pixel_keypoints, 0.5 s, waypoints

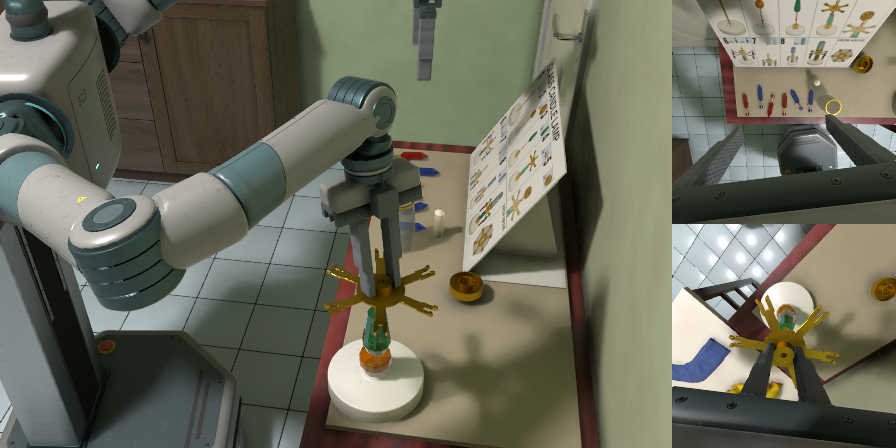R 63 80 1079, 12 87 47, 88 -31 36, 30. L 156 -308 1402, 2 78 63, -2 63 -78, 128. Camera 988, -2 -78 -63

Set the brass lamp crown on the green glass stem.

R531481519526599519552584517 L587154500587276500581221500
